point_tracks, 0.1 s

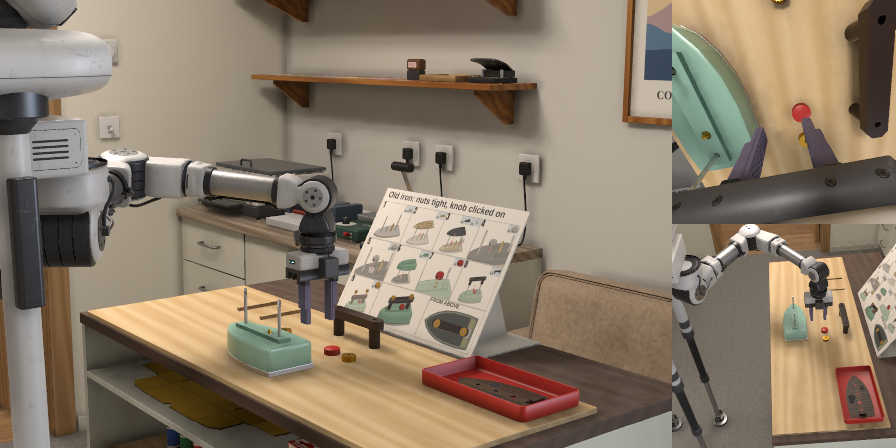R -33 168 1915, 0 99 16, 80 -10 59, 43. Base. Camera 580, 0 -99 -17
0: (316.5, 250.0, 1.895)
1: (302.7, 316.7, 1.896)
2: (330.7, 311.5, 1.933)
base: (0.000, 0.000, 0.000)

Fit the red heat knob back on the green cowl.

0: (327.8, 262.6, 1.906)
1: (314.4, 329.0, 1.908)
2: (342.1, 323.3, 1.945)
